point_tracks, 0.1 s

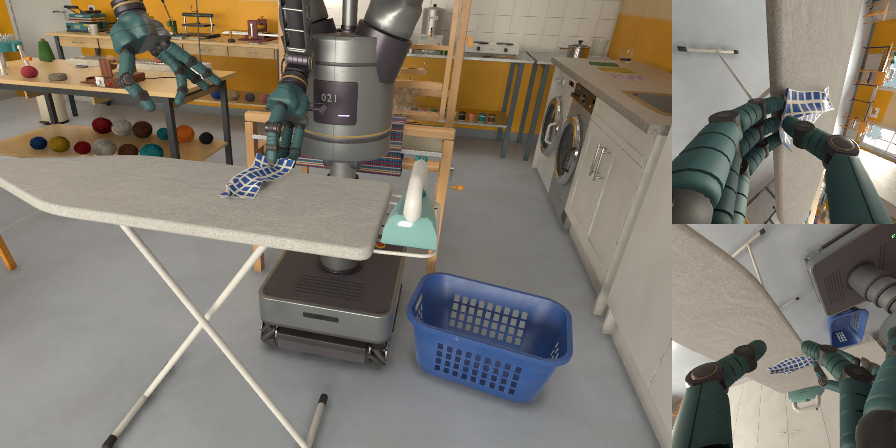R -494 -358 1302, 28 93 24, 68 -37 63, 60, tips 0 -46 232, 37 164 207, 0 43 235, -37 164 207. L -177 -188 1298, -19 93 -32, -14 -35 -93, 0, tips 0 11 229, 37 -13 237, 0 -17 233, -37 -13 237. Camera 1340, 3 -89 -46
0: (146.4, 55.6, 1.273)
1: (149.4, 101.0, 1.277)
2: (175.2, 95.4, 1.327)
3: (0.000, -0.046, 0.232)
4: (0.037, 0.164, 0.207)
5: (0.000, 0.043, 0.235)
6: (-0.037, 0.164, 0.207)
10: (282.6, 121.2, 1.336)
11: (272.1, 155.4, 1.288)
12: (274.0, 158.9, 1.307)
13: (0.000, 0.011, 0.229)
14: (0.037, -0.013, 0.237)
15: (0.000, -0.017, 0.233)
16: (-0.037, -0.013, 0.237)

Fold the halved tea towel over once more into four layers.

0: (146.3, 55.7, 1.273)
1: (149.3, 101.1, 1.276)
2: (175.1, 95.5, 1.327)
4: (0.037, 0.164, 0.206)
10: (282.0, 121.7, 1.332)
11: (271.4, 155.8, 1.283)
12: (273.2, 159.3, 1.302)
13: (0.000, 0.002, 0.225)
14: (0.037, -0.003, 0.232)
15: (0.000, -0.005, 0.228)
16: (-0.037, -0.004, 0.232)
